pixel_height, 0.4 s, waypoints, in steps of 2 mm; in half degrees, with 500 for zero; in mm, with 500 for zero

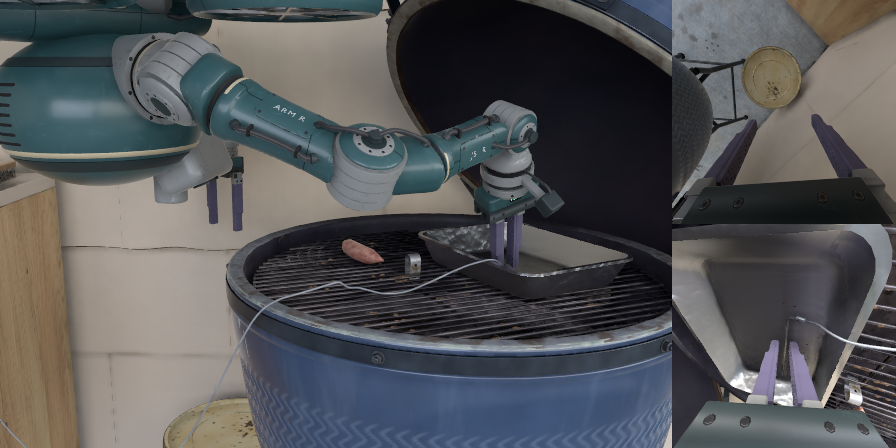R 251 282 991, 13 90 42, -90 28 -33, 15. L -231 316 1413, 0 100 0, -67 0 74, 80. Camera 1142, 0 22 98, 100 0 0

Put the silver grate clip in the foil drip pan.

R502250438500500501500
